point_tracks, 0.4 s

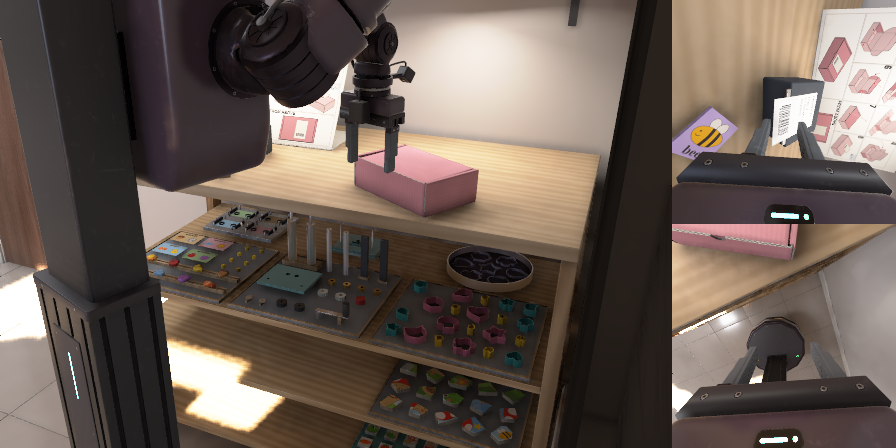R 63 -116 1146, 0 92 40, 74 27 -61, 75. L -280 -240 1565, 29 39 88, 28 -91 31, 38. Base. Camera 506, 0 -92 -40
0: (371.2, 93.2, 1.098)
1: (349.9, 154.0, 1.175)
2: (390.6, 164.8, 1.117)
10: (199.0, 99.2, 1.460)
11: (225.9, 116.2, 1.574)
12: (218.1, 136.3, 1.556)
base: (0.000, 0.000, 0.000)

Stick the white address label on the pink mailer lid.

0: (371.2, 93.1, 1.097)
1: (349.9, 153.9, 1.174)
2: (390.5, 164.8, 1.116)
10: (201.7, 101.6, 1.468)
11: (228.0, 118.6, 1.583)
12: (220.1, 138.6, 1.565)
